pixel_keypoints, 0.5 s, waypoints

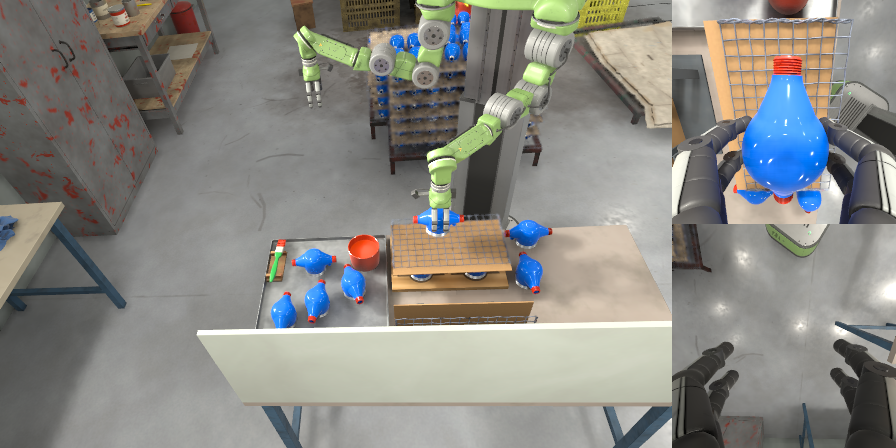R -86 -543 1968, 12 67 73, 1 73 -68, 111, tips 19 -64 146, 18 64 147, -18 64 147, -18 -64 147. L 345 -15 1559, 13 67 73, 9 -74 67, 70, tips 19 44 146, 18 -42 146, -18 -41 146, -18 43 146. Base. Camera 1396, -12 -68 -73

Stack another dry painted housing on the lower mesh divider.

R474270500479295502479322498t500499500i500501500m500500500r500501500 L582446537581472532583496539t500464491i500552480m500552479r500446479 B500500500
